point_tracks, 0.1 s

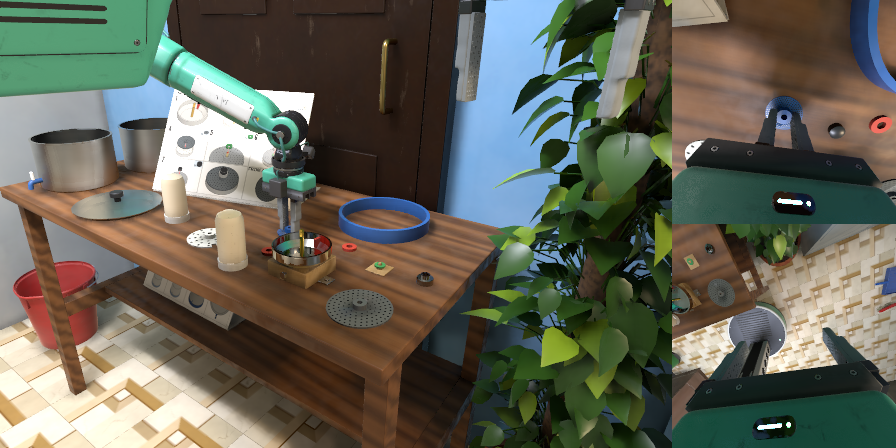R 164 -109 382, 0 92 39, 70 28 -66, 110. L -102 2 999, -2 92 40, 82 24 -51, 21. Camera 1167, 1 -92 -39
0: (558.4, -75.5, 0.335)
1: (462.2, 86.2, 0.425)
2: (616.2, 100.9, 0.340)
10: (287.6, 171.4, 0.951)
11: (295.9, 226.3, 0.988)
12: (281.7, 221.8, 1.009)

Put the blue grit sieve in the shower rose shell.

0: (558.6, -75.4, 0.335)
1: (462.2, 86.2, 0.425)
2: (616.1, 101.1, 0.340)
10: (287.5, 170.8, 0.951)
11: (292.2, 224.6, 0.993)
12: (285.1, 222.4, 1.004)
